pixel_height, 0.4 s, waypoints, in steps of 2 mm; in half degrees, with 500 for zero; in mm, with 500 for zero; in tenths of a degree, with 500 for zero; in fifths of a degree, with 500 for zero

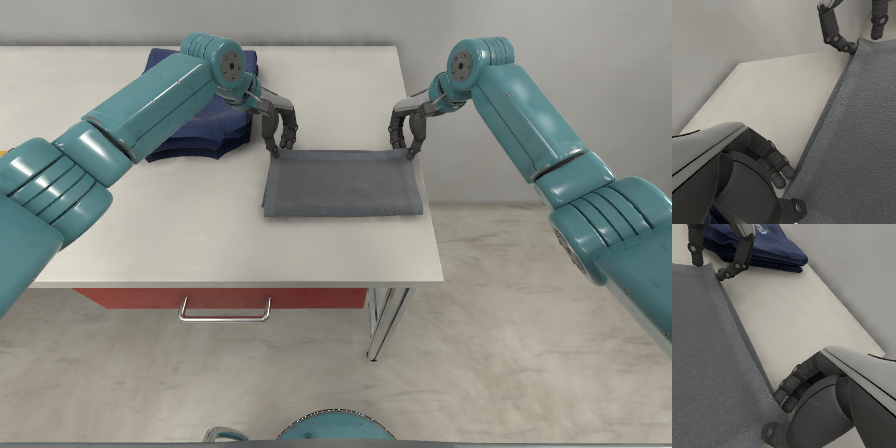R 140 458 494, -1 98 -19, -47 16 87, 23, tips 14 28 124, 21 65 125, 4 66 125. L -113 459 500, 0 98 -19, -48 -16 -86, 23, tips 15 -28 125, 21 -66 125, 4 -66 125. Base. Head 0 56. Camera 1298, 0 83 56, 100 0 0

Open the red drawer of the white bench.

R403144420508507498504t500498500i500502500m500500500 L281143420508493501503t501502500i500498500 B499500500
